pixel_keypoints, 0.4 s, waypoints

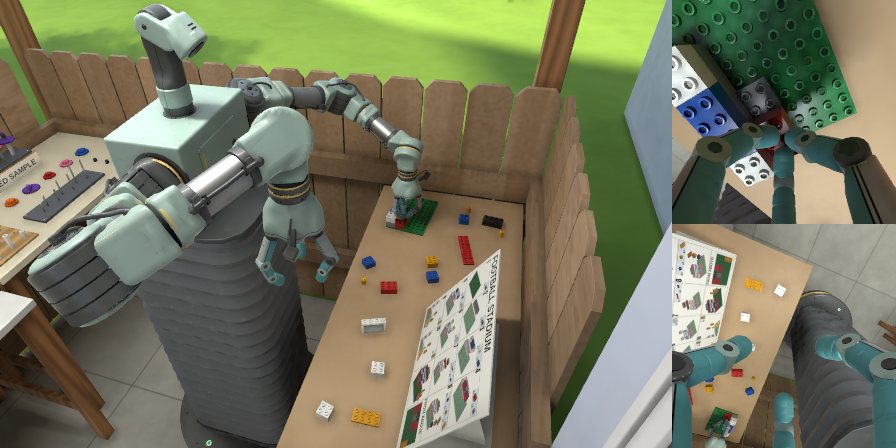R -59 71 755, 4 77 64, -89 -26 37, 60, tips 0 -38 146, 33 19 147, -33 19 146. L 228 -32 1533, 5 77 63, 91 22 -34, 8, tips 0 10 147, 11 -7 147, -11 -7 147. Base. Camera 1014, -5 -77 -64

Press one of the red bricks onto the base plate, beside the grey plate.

R456477500487575499442553501t500501500i501499500m500500500 L568439501570485502564483500t500495498i493504497m507504497 B500500500
